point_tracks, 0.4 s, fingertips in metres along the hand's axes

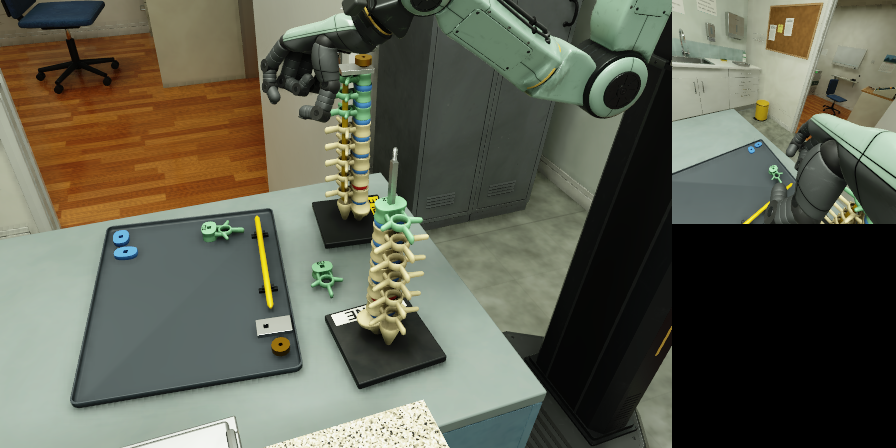R -70 -168 798, -35 86 37, -70 -50 51, 30, tips 22 23 129, 21 91 134, 8 52 90, -14 49 80. Base. Camera 686, 0 -80 -60
0: (315.4, 29.8, 0.754)
1: (299.1, 116.8, 0.786)
2: (277.3, 103.5, 0.811)
3 thumb: (0.022, 0.023, 0.129)
4 index: (0.021, 0.091, 0.134)
5 middle: (0.008, 0.052, 0.090)
6 ring: (-0.014, 0.049, 0.080)
base: (0.000, 0.000, 0.000)

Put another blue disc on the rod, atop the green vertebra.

0: (252.0, 20.9, 0.770)
1: (232.6, 104.6, 0.802)
2: (215.9, 91.8, 0.825)
3 thumb: (0.022, 0.027, 0.130)
4 index: (0.022, 0.086, 0.132)
5 middle: (0.008, 0.052, 0.086)
6 ring: (-0.014, 0.049, 0.076)
base: (0.000, 0.000, -0.001)
